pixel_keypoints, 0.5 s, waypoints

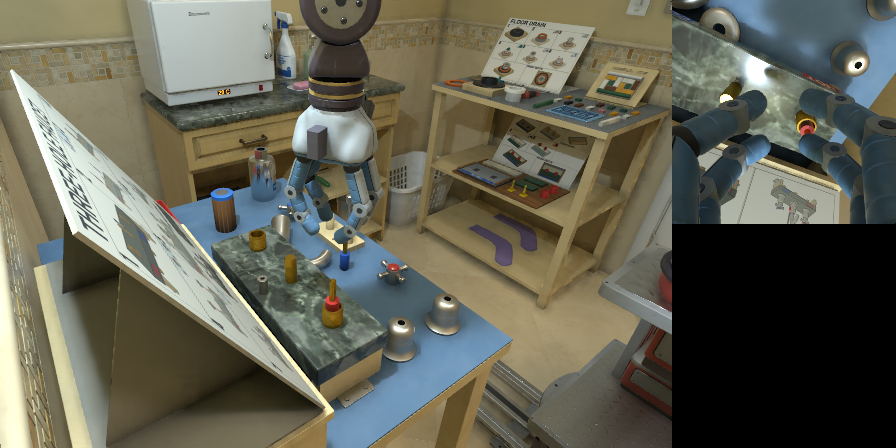R -3 -3 537, -2 85 52, 89 25 -37, 22, tips 18 -19 147, 18 19 147, -18 19 147, -18 -19 147. Base. Camera 467, 3 -85 -52

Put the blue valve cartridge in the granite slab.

R506336715493447690513456694t500500500i500500500m500500500r500500500 B500500500
